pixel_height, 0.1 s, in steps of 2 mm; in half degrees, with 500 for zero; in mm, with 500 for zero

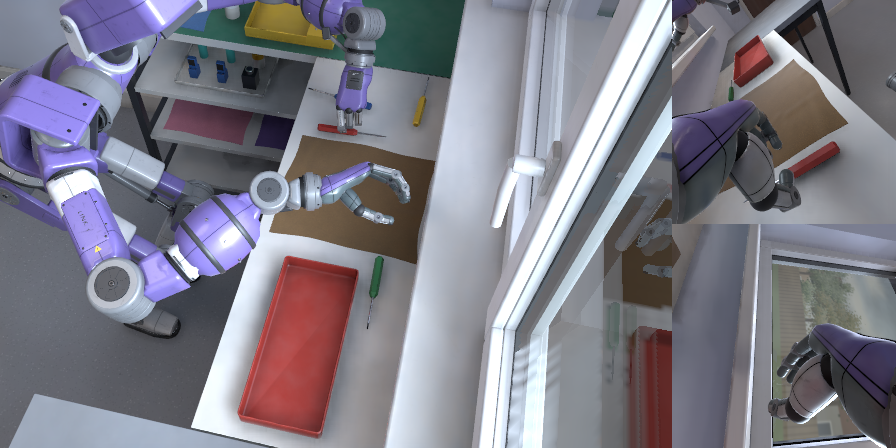R 109 996 687, 83 37 -42, 55 -38 74, 30, tips 15 25 124, 21 69 125, 4 69 125, -12 70 122. L 31 1171 1041, 0 100 0, 18 0 98, 17, tips 17 -25 106, 17 -70 107, 6 -43 74, -9 -40 66. Camera 1970, 1 84 55, 100 -1 0

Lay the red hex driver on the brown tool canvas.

R386228468539522526501t500500500i500500500m500500500r500500500 L345121399500500500501t501501500i500500500m500500499r500500500
